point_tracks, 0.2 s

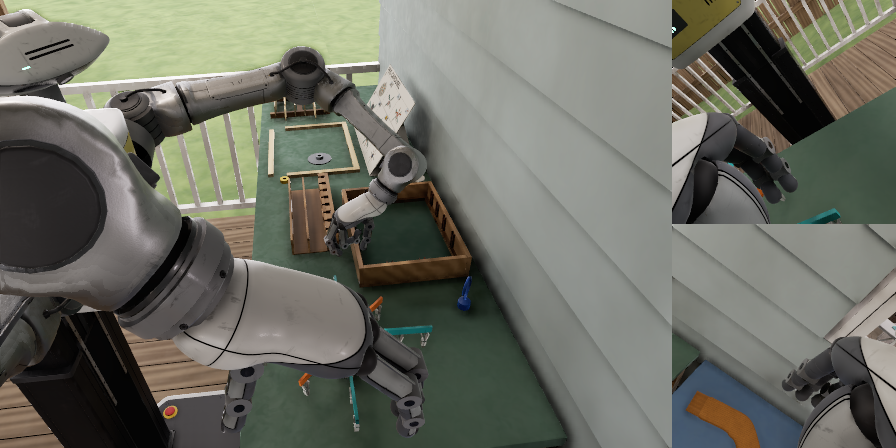R -15 130 339, 4 80 60, 99 -9 6, 104, tips 9 -10 133, 25 112 135, 7 113 135, -11 113 131. L 33 51 1059, 0 82 58, 96 -15 22, 44, tips 14 -21 134, 26 -80 136, 7 -80 136, -11 -43 71. Base. Camera 852, -4 -80 -59
0: (302.0, 280.0, 0.268)
1: (231.2, 406.6, 0.336)
2: (397.1, 388.3, 0.343)
3: (0.009, -0.010, 0.133)
4: (0.025, 0.112, 0.135)
5: (0.007, 0.113, 0.135)
6: (-0.011, 0.113, 0.131)
10: (350.5, 201.4, 0.990)
11: (362.4, 242.8, 1.066)
12: (336.2, 247.3, 1.052)
13: (0.014, -0.021, 0.134)
14: (0.026, -0.080, 0.136)
15: (0.007, -0.080, 0.136)
16: (-0.011, -0.043, 0.071)
base: (0.000, 0.000, 0.000)

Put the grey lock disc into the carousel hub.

0: (301.9, 279.3, 0.268)
1: (231.3, 406.3, 0.336)
2: (397.2, 388.0, 0.343)
10: (345.8, 187.5, 1.037)
11: (357.6, 228.8, 1.112)
12: (331.7, 230.4, 1.105)
13: (0.013, -0.020, 0.134)
